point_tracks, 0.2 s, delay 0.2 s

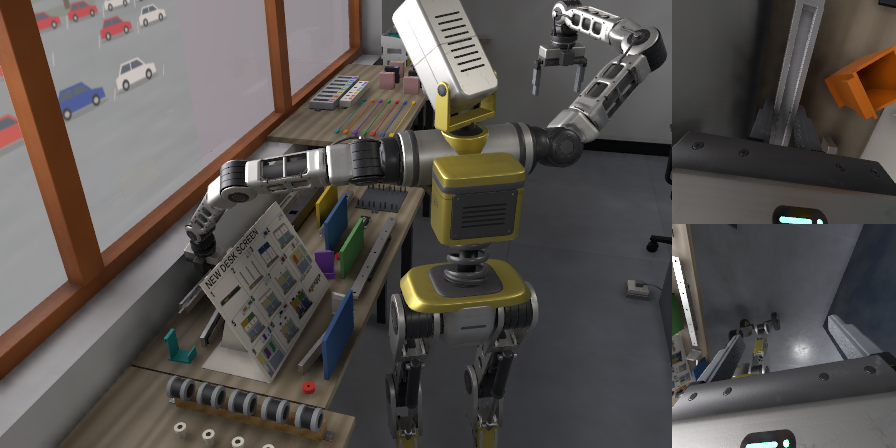R 624 -382 1720, 4 87 50, 99 -9 7, 110. L -369 154 1796, -1 69 73, 94 24 -22, 26. Base. Camera 1055, -4 -87 -50
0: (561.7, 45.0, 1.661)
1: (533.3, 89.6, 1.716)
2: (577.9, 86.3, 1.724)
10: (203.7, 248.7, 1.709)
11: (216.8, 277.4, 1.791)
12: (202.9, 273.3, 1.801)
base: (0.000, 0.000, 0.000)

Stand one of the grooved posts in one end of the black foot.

0: (561.8, 45.0, 1.660)
1: (533.4, 89.7, 1.716)
2: (578.0, 86.3, 1.724)
10: (202.5, 243.0, 1.699)
11: (214.3, 271.7, 1.782)
12: (203.4, 268.5, 1.790)
